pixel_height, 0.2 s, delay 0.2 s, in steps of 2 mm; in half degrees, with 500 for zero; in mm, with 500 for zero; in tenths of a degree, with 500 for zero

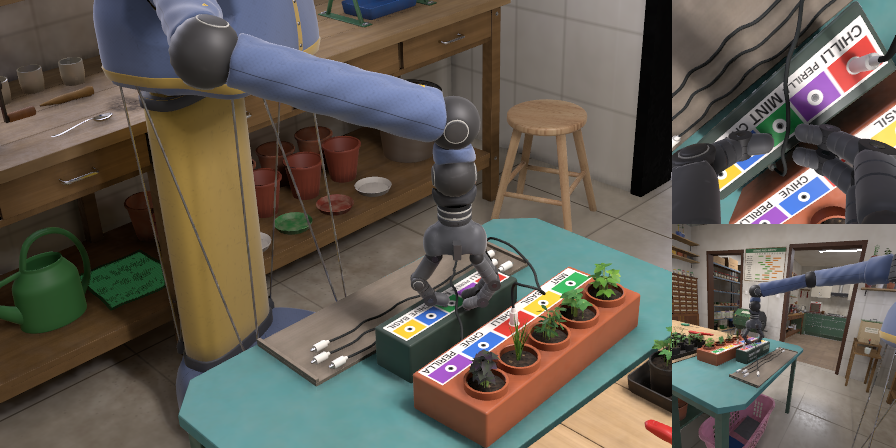R 152 1004 1526, 0 100 0, 100 0 -2, 22, tips 0 -23 158, 15 22 160, -15 22 160. Base. Camera 1878, -3 47 88, 100 7 0

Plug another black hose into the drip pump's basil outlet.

R455303437500500500487t500507500i500492500m500492500 B500500500
